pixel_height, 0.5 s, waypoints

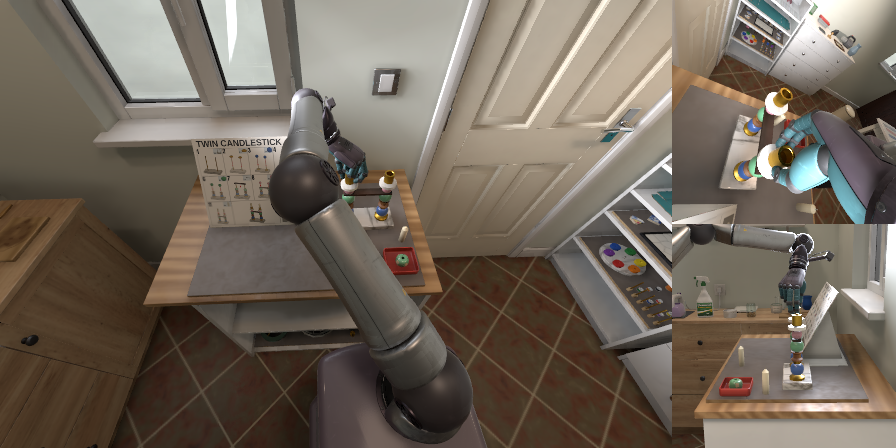R 43 525 598, 0 100 1, 96 1 -28, 25, tips 13 26 124, 23 66 125, 6 67 126, -10 43 56, -22 42 51. Base. Head -4 52. Camera 753, 0 78 62, 100 0 0

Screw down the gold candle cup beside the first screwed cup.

R349175228499367499509t501496500i500505500m500504499r500498503l501498503 B500500500
